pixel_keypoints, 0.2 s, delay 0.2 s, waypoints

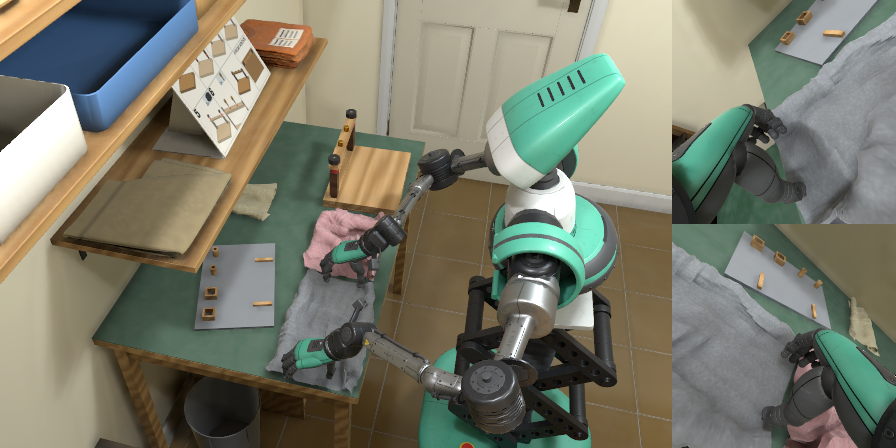R 19 148 1689, -4 74 67, -97 -19 15, 71, tips 15 4 125, 21 89 126, 4 90 125, -13 90 122, -27 92 108. L -57 340 1487, -4 73 68, 97 20 -16, 71, tips 15 -4 124, 21 -90 125, 4 -90 125, -13 -91 122, -27 -92 108. Base. Camera 1286, 0 -74 -67

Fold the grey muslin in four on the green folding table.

R508541507522593507492584506t500500500i500500500m500500500r500500500l500501500 L475675507493728506456715506t500500500i500500500m500500500r500500500l500500500 B500501500
